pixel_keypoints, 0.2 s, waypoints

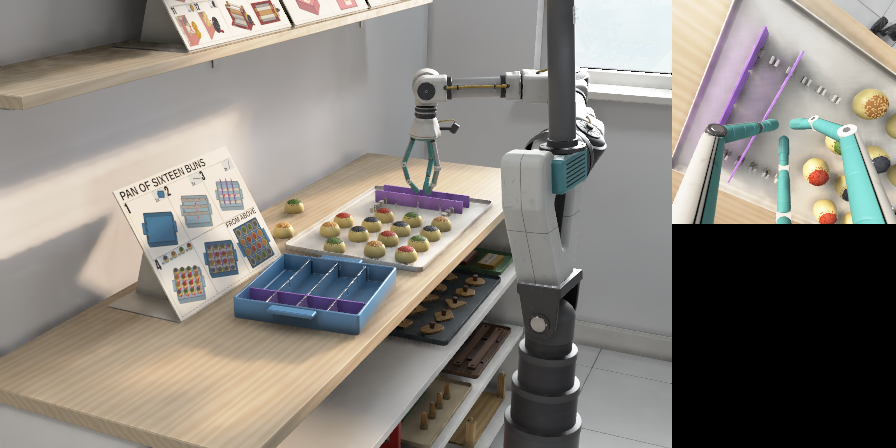R 241 -96 2575, 0 95 32, -43 29 -85, 18, tips 0 -15 200, 14 8 200, -13 8 199. Base. Camera 821, 0 -95 -33

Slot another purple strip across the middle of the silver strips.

R590381508591441507587445510t500500500i500500500m500500501 B500500500
